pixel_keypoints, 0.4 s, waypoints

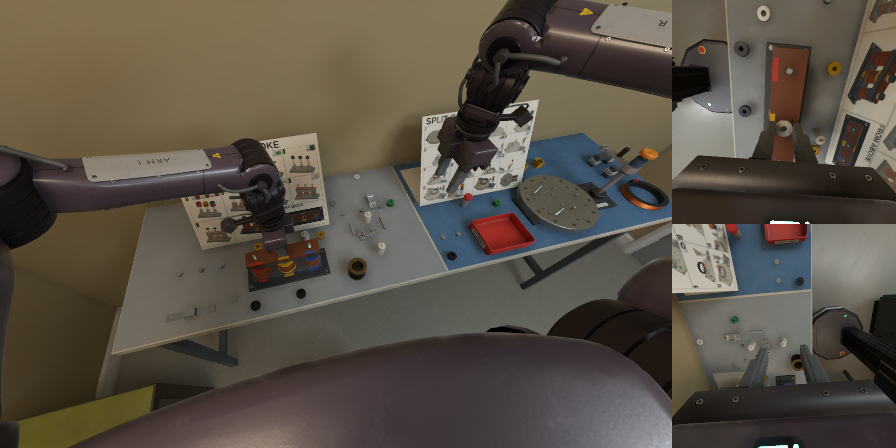R 247 -100 555, 0 57 82, 24 80 -55, 43. L -145 61 656, 0 57 82, -24 -80 55, 23. Base. Camera 712, 0 -57 -82

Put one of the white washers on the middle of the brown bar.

R633362500602417500616447500 L437500524445524526448552514 B500500500
